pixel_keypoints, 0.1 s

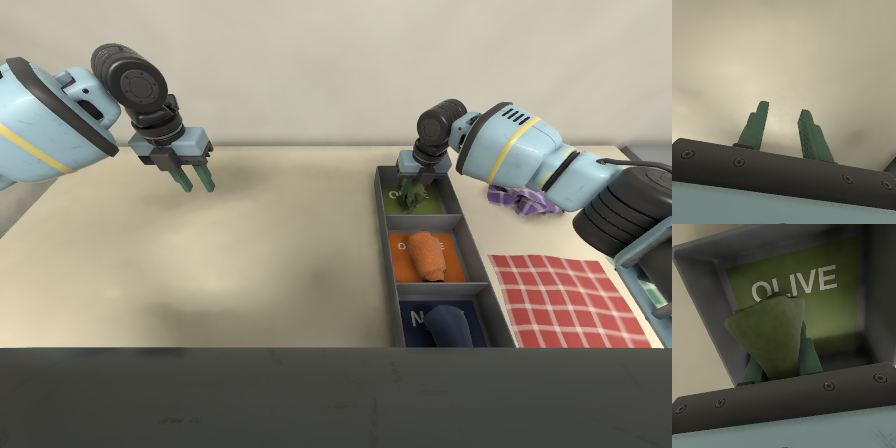R 199 -88 655, -3 53 85, 100 0 4, 25. L -287 -81 511, 0 58 81, 100 0 1, 36. Base. Head 0 54. Camera 1349, 0 -59 -81

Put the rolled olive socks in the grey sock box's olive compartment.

R595406520572455517584456517 L331365500 B500500500
